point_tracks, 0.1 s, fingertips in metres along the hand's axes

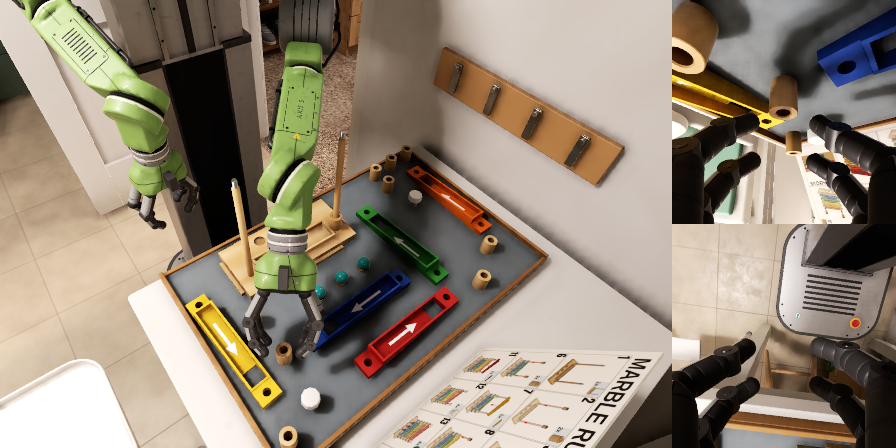R -330 -29 825, -13 59 80, 67 -54 51, 44, tips 18 -30 147, 18 30 147, -18 30 147, -18 -30 147. L -81 186 644, -6 98 16, 100 5 3, 40, tips 18 28 147, 18 -28 147, -18 -28 147, -18 28 146. Base. Camera 1446, 6 -65 -76
0: (155.2, 166.1, 0.730)
1: (154.0, 217.0, 0.809)
2: (182.1, 200.3, 0.841)
3 thumb: (0.018, -0.030, 0.147)
4 index: (0.018, 0.030, 0.147)
5 middle: (-0.018, 0.030, 0.147)
6 ring: (-0.018, -0.030, 0.147)
10: (285.5, 267.9, 0.624)
11: (301.9, 343.7, 0.645)
12: (263.3, 342.1, 0.643)
13 thumb: (0.018, 0.028, 0.147)
14 index: (0.018, -0.028, 0.147)
15 middle: (-0.018, -0.028, 0.147)
16 ring: (-0.018, 0.028, 0.146)
base: (0.000, 0.000, 0.000)

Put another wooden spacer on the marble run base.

0: (155.2, 166.3, 0.730)
1: (153.8, 217.4, 0.809)
2: (182.2, 200.5, 0.841)
10: (284.9, 277.3, 0.634)
11: (301.1, 351.6, 0.655)
12: (263.0, 350.1, 0.653)
14 index: (0.018, -0.027, 0.146)
15 middle: (-0.018, -0.027, 0.147)
16 ring: (-0.018, 0.027, 0.147)
